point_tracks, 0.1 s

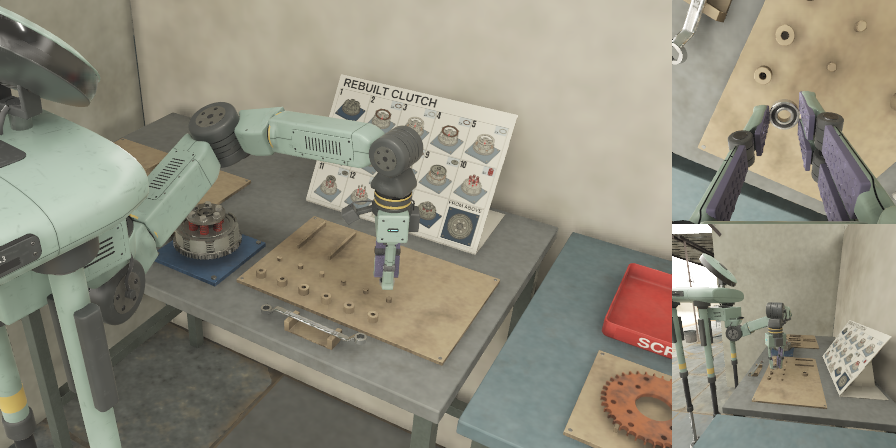R 92 90 1310, -2 85 53, 0 -53 85, 26. Base. Camera 856, 3 -85 -53
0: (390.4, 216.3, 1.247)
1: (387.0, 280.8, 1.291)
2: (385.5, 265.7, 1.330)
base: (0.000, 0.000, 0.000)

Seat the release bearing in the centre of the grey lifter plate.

0: (360.7, 203.0, 1.266)
1: (358.7, 266.3, 1.312)
2: (355.8, 253.6, 1.346)
